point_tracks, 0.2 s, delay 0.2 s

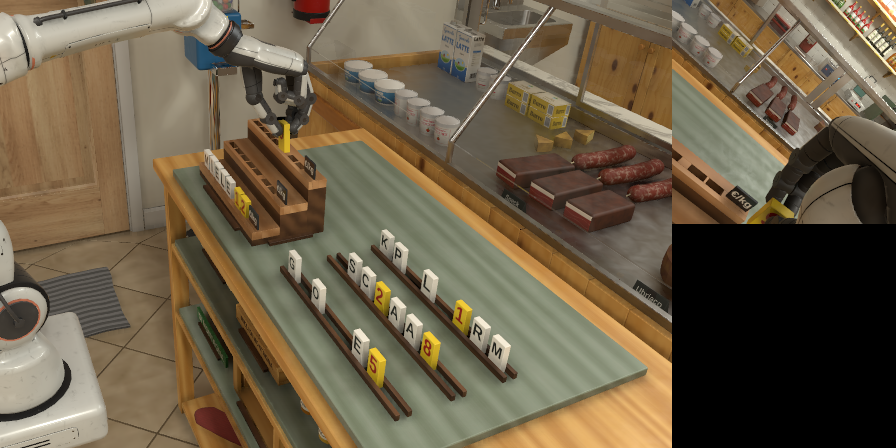R -98 -188 1331, 15 86 48, 87 -35 34, 7, tips 21 52 176, 33 81 177, 9 80 178, -14 61 79, -31 60 72. Base. Camera 784, 6 -86 -51
0: (270.3, 61.3, 1.273)
1: (276.4, 125.4, 1.326)
2: (289.3, 121.1, 1.336)
3: (0.021, 0.052, 0.176)
4: (0.033, 0.081, 0.177)
5: (0.009, 0.080, 0.178)
6: (-0.014, 0.061, 0.079)
7: (-0.031, 0.060, 0.072)
base: (0.000, 0.000, 0.000)

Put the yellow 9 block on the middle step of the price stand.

0: (259.7, 85.0, 1.352)
1: (267.4, 143.9, 1.407)
2: (276.5, 140.9, 1.414)
3: (0.023, 0.071, 0.170)
4: (0.032, 0.074, 0.175)
5: (0.008, 0.071, 0.174)
7: (-0.031, 0.059, 0.073)
